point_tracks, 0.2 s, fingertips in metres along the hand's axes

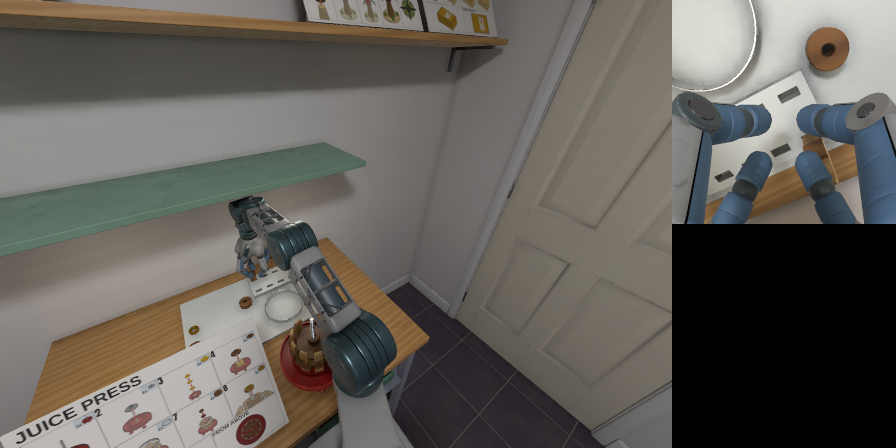R -298 173 908, -2 84 54, -77 -36 53, 33, tips 0 -26 157, 26 0 158, 0 26 158, -27 0 158. Base. Camera 781, 0 -83 -55
0: (250.2, 243.7, 0.843)
1: (259.8, 272.4, 0.894)
2: (251.3, 265.8, 0.922)
3 thumb: (0.000, -0.026, 0.157)
4 index: (0.026, 0.000, 0.158)
5 middle: (0.000, 0.026, 0.158)
6 ring: (-0.027, 0.000, 0.158)
base: (0.000, 0.000, 0.000)

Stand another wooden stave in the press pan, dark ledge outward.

0: (244.8, 238.0, 0.857)
1: (255.9, 263.7, 0.923)
2: (244.4, 259.3, 0.938)
